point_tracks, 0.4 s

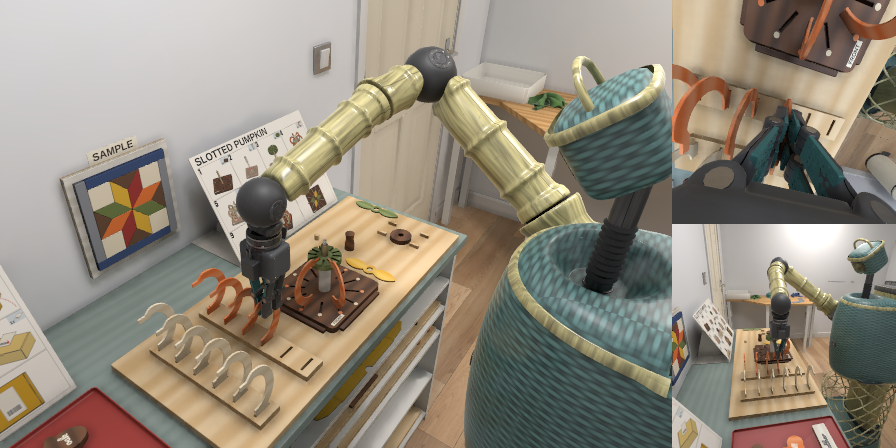R -133 157 1000, -2 84 54, 82 32 -48, 3. Camera 803, 2 -84 -54
0: (264.2, 253.2, 0.935)
1: (263.2, 300.1, 1.005)
2: (272.2, 304.9, 0.994)

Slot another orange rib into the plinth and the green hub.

0: (264.0, 249.6, 0.931)
1: (263.6, 297.3, 1.000)
2: (271.3, 301.4, 0.991)
